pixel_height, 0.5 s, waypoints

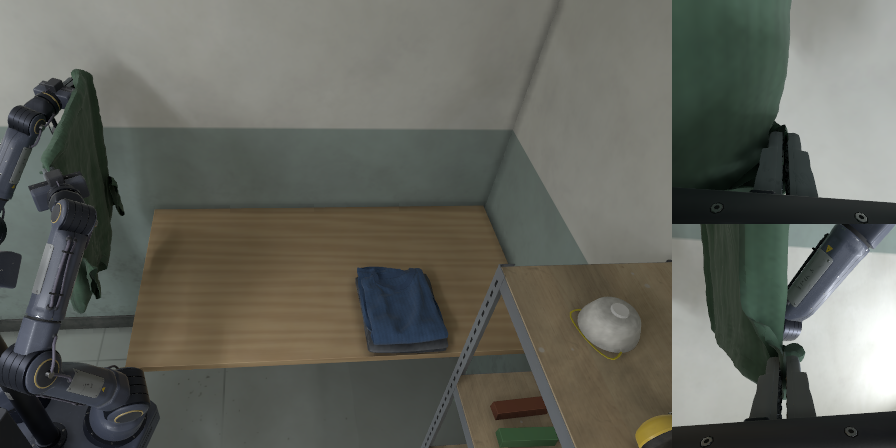R -605 879 1020, -56 17 81, -82 0 -57, 4. L -680 881 1452, 30 -5 95, -95 0 30, 3. Base. Camera 1603, 6 70 72, 100 -8 0

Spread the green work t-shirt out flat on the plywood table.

R049173725500500500496 L078077722500500500497 B500499500
